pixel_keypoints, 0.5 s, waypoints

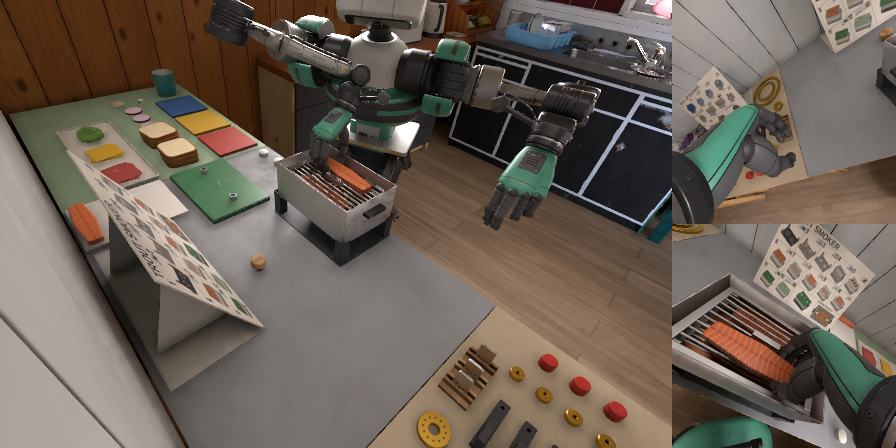R -7 -156 926, 2 81 58, -73 41 -55, 36, tips 15 21 125, 21 73 125, 4 71 125, -12 69 121, -27 69 110. L 306 -15 675, -6 75 65, 62 -49 62, 24, tips 15 -28 124, 23 -66 125, 6 -67 126, -10 -40 66, -22 -39 60. Base. Camera 638, 7 -76 -65

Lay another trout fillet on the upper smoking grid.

R494336487505397493488411489t500495500i500504500m500505500r500505500l500506500 L684405500661480497655494503t500500500i500500500m500500500r500500500l500500500 B500500500
